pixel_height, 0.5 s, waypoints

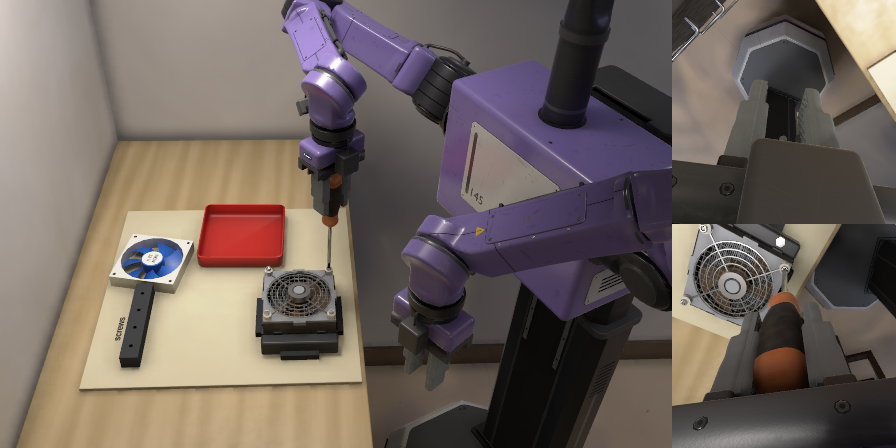R 6 721 926, -1 100 -1, 76 1 65, 30. L 134 765 619, 0 100 0, -68 0 74, 27. Camera 948, 1 64 77, 100 -2 0

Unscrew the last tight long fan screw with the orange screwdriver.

R330201225500346500490 L423370183500500500500
